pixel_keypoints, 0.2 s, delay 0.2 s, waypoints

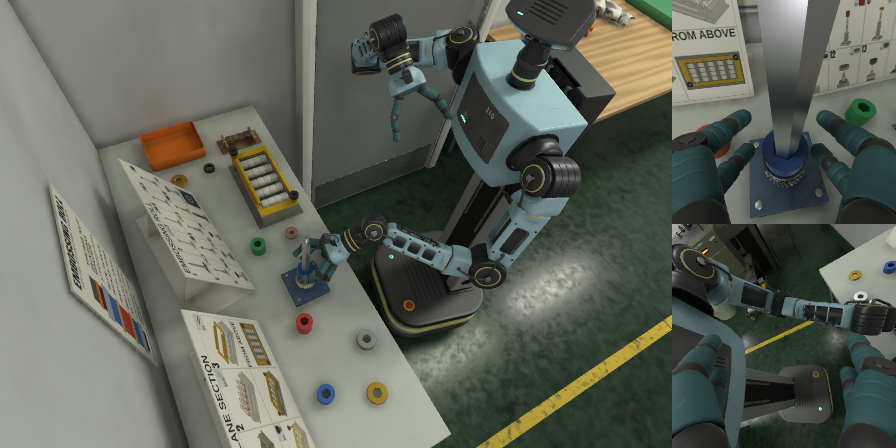R 204 -235 987, 39 90 20, -92 36 18, 112, tips 19 -66 131, 19 66 131, -19 66 131, -19 -66 131. L -85 116 1132, -84 48 26, -31 -81 50, 59, tips 19 38 131, 19 -38 131, -19 -37 131, -19 36 131. Base. Camera 1893, 7 -55 -83

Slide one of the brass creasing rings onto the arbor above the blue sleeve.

R566279500611335500558368500 L508530500467544498474577502t500500500i500500500m500499500r500502500 B500500500
